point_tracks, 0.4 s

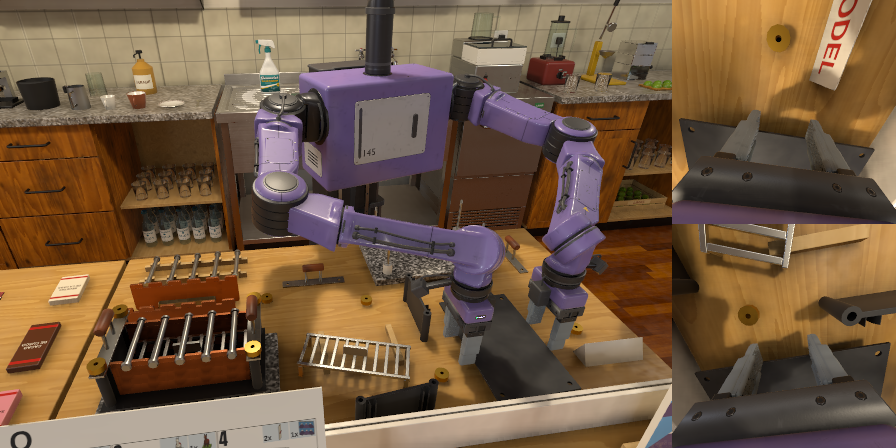R 230 224 811, 0 87 49, -18 -48 86, 60. L 404 206 839, 1 87 50, 18 49 -85, 60. Base. Camera 636, 0 -87 -49
0: (467.9, 292.0, 0.751)
1: (467.5, 359.0, 0.776)
2: (449.3, 328.0, 0.845)
10: (559.1, 279.4, 0.780)
11: (556.7, 344.2, 0.805)
12: (532.1, 315.4, 0.874)
base: (0.000, 0.000, 0.000)

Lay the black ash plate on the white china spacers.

0: (474.6, 257.0, 0.719)
1: (476.6, 327.7, 0.744)
2: (454.3, 298.6, 0.812)
10: (561.6, 244.4, 0.752)
11: (558.6, 312.7, 0.777)
12: (530.9, 285.7, 0.845)
